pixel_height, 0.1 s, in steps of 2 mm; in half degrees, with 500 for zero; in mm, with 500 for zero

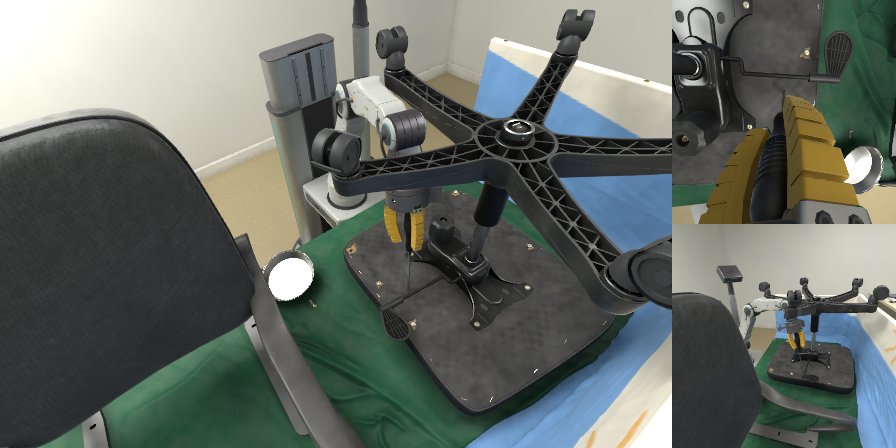R 113 567 458, 8 96 -26, -68 -14 -72, 32. Camera 1549, -6 74 67, 100 9 0

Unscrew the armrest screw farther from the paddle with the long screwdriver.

R408239488507500502499
